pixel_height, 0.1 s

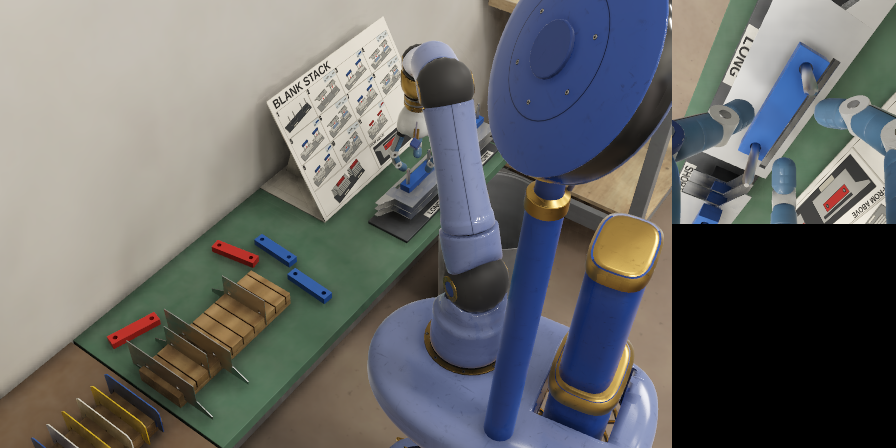R 164 1262 1488, 3 100 -3, -79 4 61, 46, tips 0 -31 147, 27 15 146, -27 16 147. Base. Camera 1379, -1 70 72, 100 1 0

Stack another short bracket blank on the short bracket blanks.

R411148158500490500477t500512500i490494500m511494500 B500500500
